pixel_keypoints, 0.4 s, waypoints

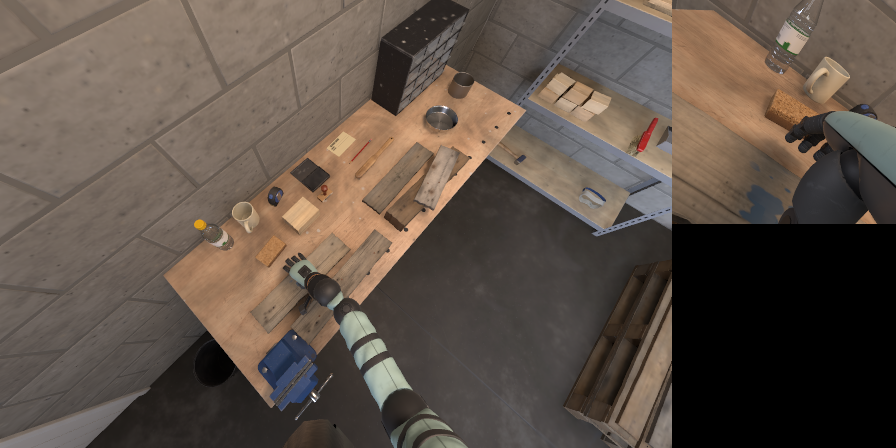R -129 199 902, -6 36 93, -72 -66 21, 96, tips 15 -22 118, 27 115 119, 5 116 120, -17 116 116, -42 111 97. Base. Camera 953, 0 -36 -93

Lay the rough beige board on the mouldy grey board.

R462572527476598522454565524t500500500i500500500r500500499l500500500
